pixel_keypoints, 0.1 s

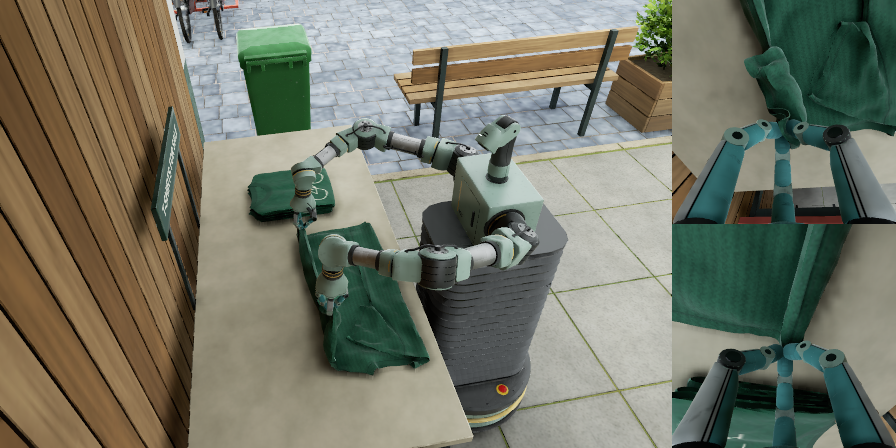R -128 5 1913, -6 77 64, -100 -7 0, 0, tips 0 -9 144, 8 3 143, -3 4 142. L -16 251 1491, -4 76 65, 89 -26 36, 0, tips 0 10 144, 5 -5 143, -5 -5 143. Base. Camera 2117, -4 -76 -65

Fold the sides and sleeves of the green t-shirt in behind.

R467465502473503503463502503t500520487i474487478m523485479 L500589508506625510494631507t500478485i476516478m524516479 B500500500
